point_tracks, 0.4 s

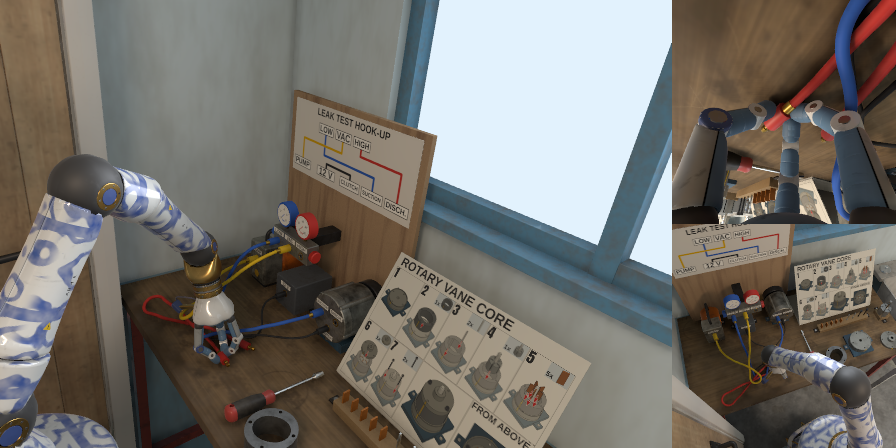R -249 287 1060, 13 95 29, 74 -29 61, 11, tips 0 -17 145, 11 9 144, 0 9 141. Base. Camera 1536, 10 -91 -41
0: (211.1, 304.2, 1.025)
1: (216.2, 356.2, 1.050)
2: (228.6, 349.8, 1.069)
3: (0.000, -0.017, 0.145)
4: (0.011, 0.009, 0.144)
5: (0.000, 0.009, 0.141)
base: (0.000, 0.000, 0.000)

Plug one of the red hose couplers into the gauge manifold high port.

0: (217.8, 297.3, 1.003)
1: (221.3, 351.9, 1.026)
2: (238.4, 341.6, 1.056)
3: (0.000, 0.014, 0.125)
4: (-0.021, -0.012, 0.114)
5: (0.020, -0.012, 0.117)
